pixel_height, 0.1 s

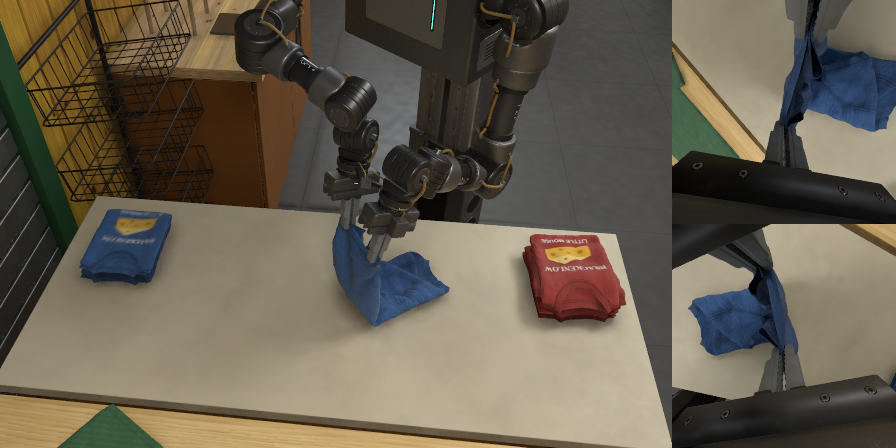R 22 999 1051, -7 97 -23, -88 -17 -44, 6. L 75 999 950, -27 94 -20, 84 33 42, 4. Base. Camera 1205, 0 69 72, 100 0 0

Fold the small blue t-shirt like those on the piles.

R352221203500500501502 L378254203499500501498 B500500500
